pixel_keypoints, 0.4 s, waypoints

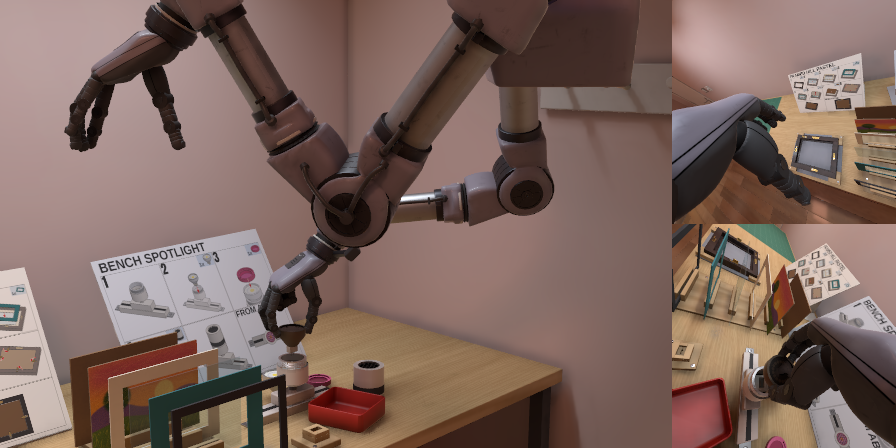R -78 187 1583, 0 98 19, -97 5 -26, 42, tips 15 19 124, 23 76 125, 5 76 125, -12 43 56, -28 40 51. L -255 -105 1099, 1 98 19, 99 2 -12, 96, tips 15 12 123, 26 -105 124, 5 -106 125, -16 -106 122, -40 -102 103. Base. Camera 632, -1 -98 -19

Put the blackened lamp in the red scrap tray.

R455554500468649498443651501t504534489i498480495m500481494r500500500l500499501 L292228500 B500500500
